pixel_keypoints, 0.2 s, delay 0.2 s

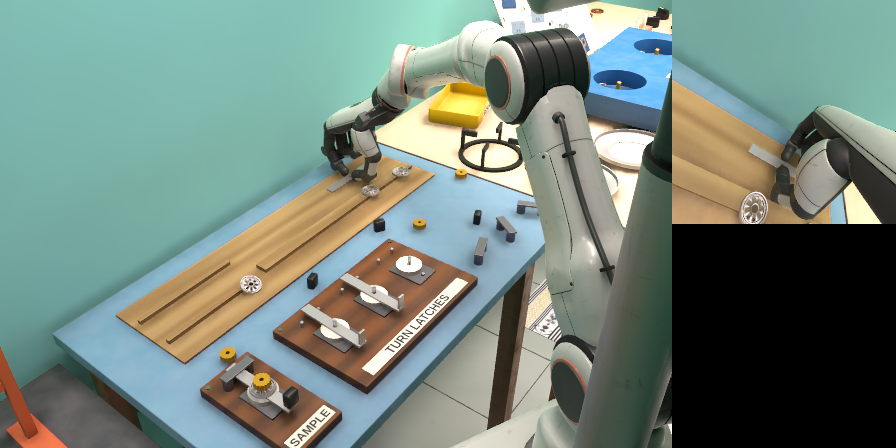R 31 -95 1410, 4 82 57, -72 -38 59, 2, tips 24 49 155, 26 81 157, 9 63 90, -14 58 81, -31 58 73. Base. Camera 736, -4 -82 -57

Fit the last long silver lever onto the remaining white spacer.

R518329459521415461516411460t502510495i502491495m500501499r499502499l500501500
